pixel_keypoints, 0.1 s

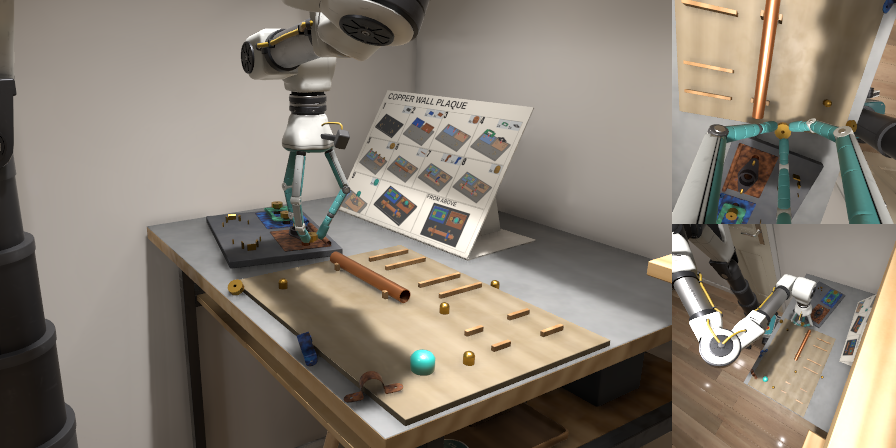R -45 16 1082, 0 96 29, -98 6 -20, 19, tips 0 -18 198, 13 8 198, -13 8 198. Base. Camera 406, -1 -96 -29

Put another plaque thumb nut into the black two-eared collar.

R465396562471492564461496558t500508498i491493496m510494496 B500500500
